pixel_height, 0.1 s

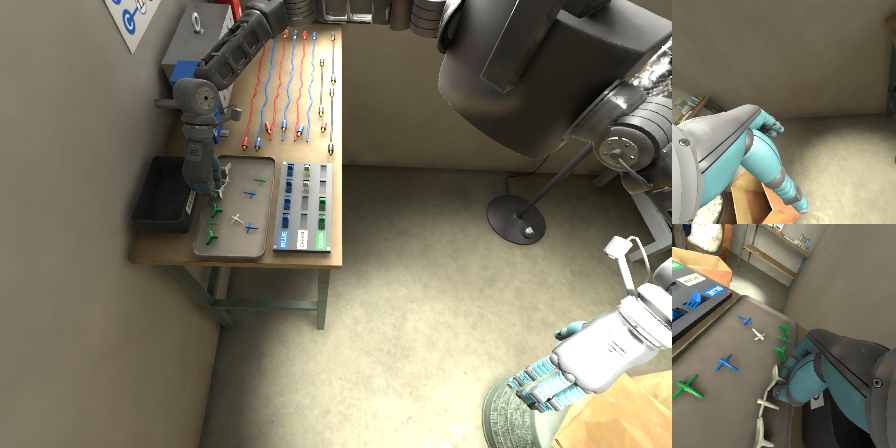R -266 681 480, 6 100 -1, -16 0 -99, 6, tips 15 32 124, 16 62 126, 6 43 74, -10 40 66. L 340 513 66, 0 100 0, 79 0 62, 96, tips 15 12 123, 21 -106 124, 4 -106 125, -13 -107 122. Camera 700, 5 87 50, 100 -5 0

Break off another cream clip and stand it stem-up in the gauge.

R215189019500500500498t500502500i500497500m500500500r500500499 L540359187
